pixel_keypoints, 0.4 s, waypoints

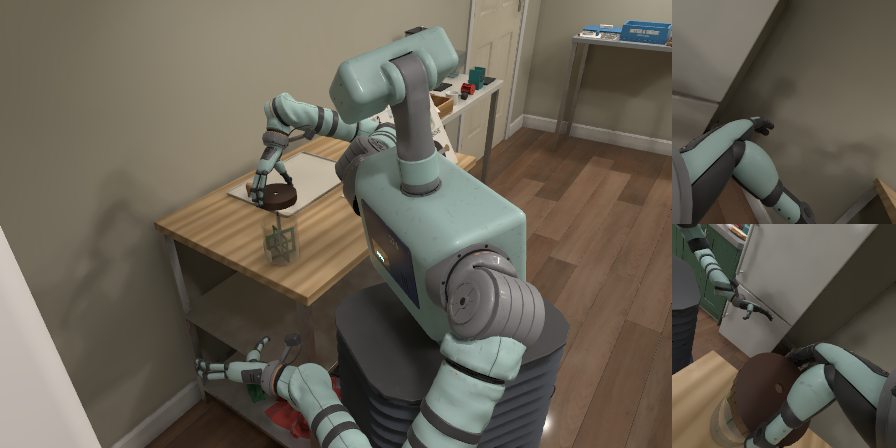R -149 -73 1249, 17 89 43, -61 44 -66, 81, tips 13 -16 100, 18 92 103, 4 92 105. L -213 253 1045, -42 -34 84, 90 -25 35, 81, tips 13 32 89, 18 -110 90, 3 -111 91. Base. Camera 779, -4 -85 -53

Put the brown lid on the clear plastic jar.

R427385500452442500424467500t497508502i499490503m500491501 L409717481417653483368678482t500500500i500500501m500501501 B500500500
